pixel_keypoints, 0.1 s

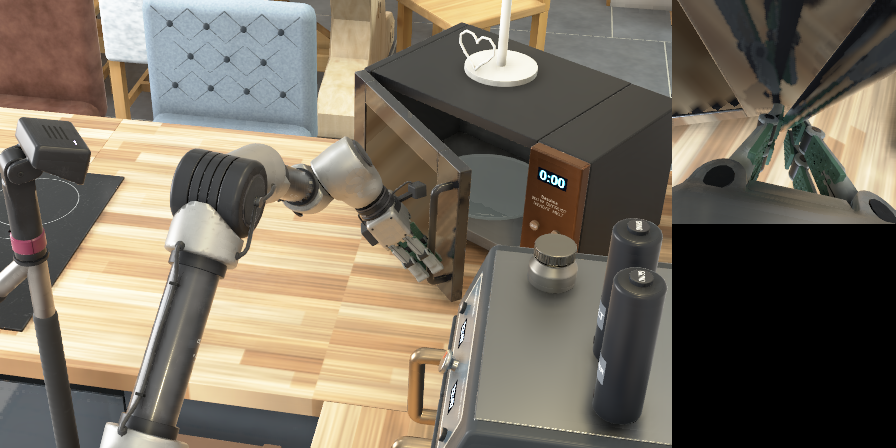R 157 70 1964, 58 67 46, 2 56 -83, 13. Camera 1249, 0 -83 -56

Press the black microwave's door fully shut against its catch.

R575485505611545505613554511
